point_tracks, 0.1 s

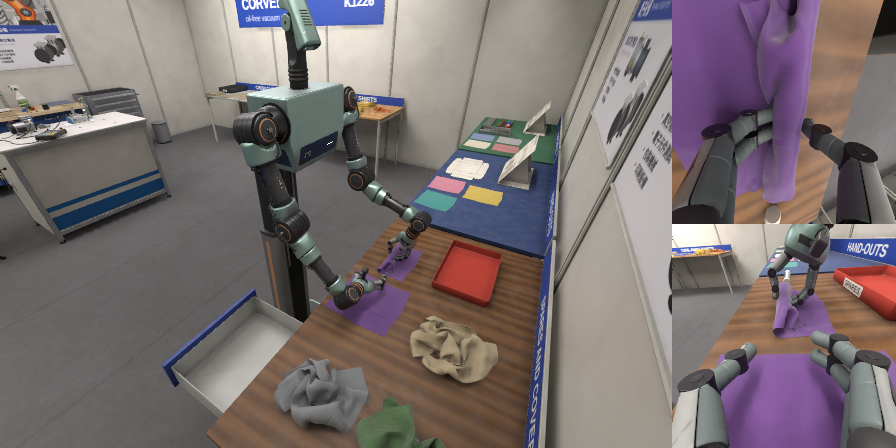R 158 217 1250, 52 -18 84, 84 28 -46, 60, tips 0 -39 146, 12 37 146, -12 37 146. L 277 143 1405, -33 65 69, -78 -60 20, 27, tips 0 27 145, 12 -17 147, -12 -18 146. Base. Camera 1716, -2 -84 -55
0: (360.0, 285.3, 1.150)
1: (364.4, 271.5, 1.268)
2: (381.6, 278.5, 1.232)
3: (0.000, -0.039, 0.146)
4: (0.012, 0.037, 0.146)
5: (-0.012, 0.037, 0.146)
10: (406.8, 237.6, 1.323)
11: (390.2, 250.4, 1.410)
12: (398.3, 256.5, 1.400)
13: (0.000, 0.027, 0.145)
14: (0.012, -0.017, 0.147)
15: (-0.012, -0.018, 0.146)
base: (0.000, 0.000, 0.000)

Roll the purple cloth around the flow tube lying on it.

0: (360.0, 285.3, 1.150)
1: (364.3, 271.5, 1.268)
2: (381.7, 278.5, 1.231)
4: (0.012, 0.038, 0.146)
10: (407.2, 238.0, 1.323)
11: (391.6, 251.5, 1.408)
12: (397.2, 255.8, 1.402)
13: (0.000, 0.011, 0.141)
14: (0.012, -0.006, 0.143)
15: (-0.012, -0.008, 0.143)
